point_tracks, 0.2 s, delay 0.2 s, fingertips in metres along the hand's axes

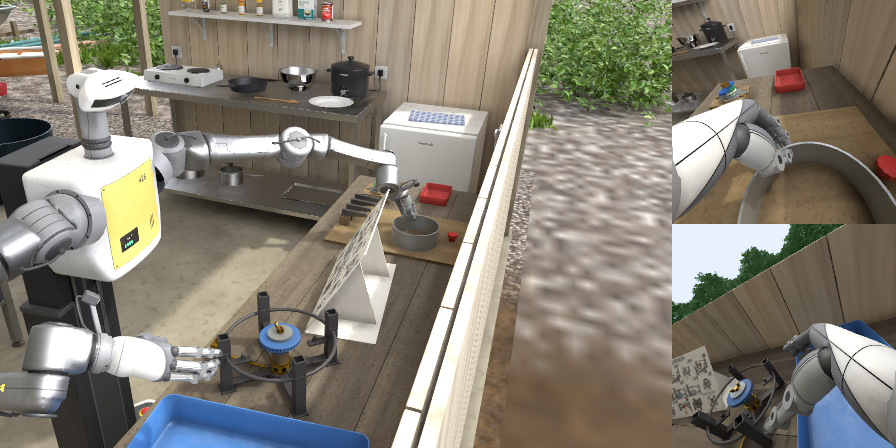R -277 231 1042, 38 11 92, 89 23 -39, 104, tips 9 -10 133, 25 113 135, 7 113 135, -11 113 131. L 274 -24 1999, 39 84 37, -9 44 -89, 0, tips 18 -48 131, 24 -61 133, 6 -60 134, -11 -59 132. Base. Camera 933, 3 -89 -45
0: (142.3, 353.5, 0.932)
1: (161.3, 336.5, 1.067)
2: (213.5, 357.3, 1.018)
3 thumb: (0.009, -0.010, 0.133)
4 index: (0.025, 0.113, 0.135)
5 middle: (0.007, 0.113, 0.135)
6 ring: (-0.011, 0.113, 0.131)
10: (399.7, 187.4, 1.954)
11: (411.6, 217.5, 1.990)
12: (411.4, 215.1, 2.008)
13 thumb: (0.018, -0.048, 0.131)
14 index: (0.024, -0.061, 0.133)
15 middle: (0.006, -0.060, 0.134)
16 ring: (-0.011, -0.059, 0.132)
base: (0.000, 0.000, 0.000)

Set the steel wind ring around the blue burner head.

0: (142.0, 353.5, 0.932)
1: (161.1, 336.5, 1.066)
2: (213.2, 357.2, 1.018)
3 thumb: (0.008, -0.010, 0.132)
4 index: (0.025, 0.112, 0.135)
10: (400.1, 182.7, 1.946)
11: (412.0, 213.0, 1.982)
12: (411.8, 210.7, 2.000)
13 thumb: (0.023, -0.085, 0.106)
14 index: (0.021, -0.038, 0.122)
15 middle: (0.005, -0.044, 0.126)
16 ring: (-0.011, -0.057, 0.132)
